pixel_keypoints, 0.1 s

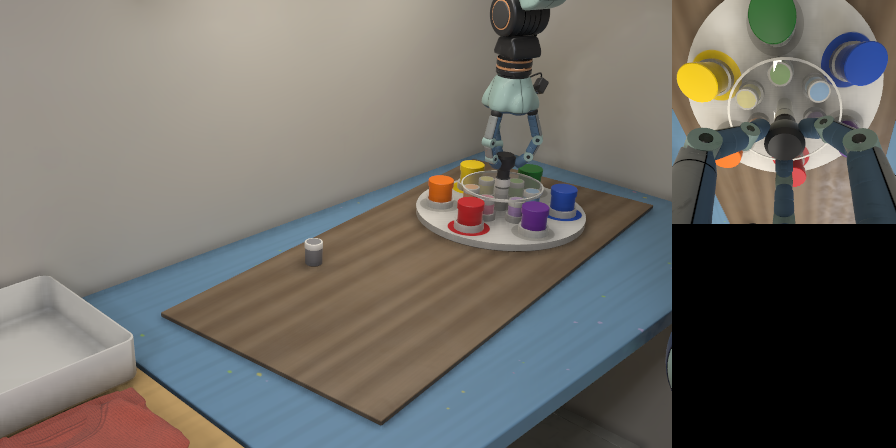R 296 -115 1517, -2 91 41, 25 40 -88, 31, tips 0 -24 146, 21 12 146, -20 11 146. Base. Camera 628, 1 -91 -41

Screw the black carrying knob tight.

R673300500664395496667405504t500510496i487492494m512493494
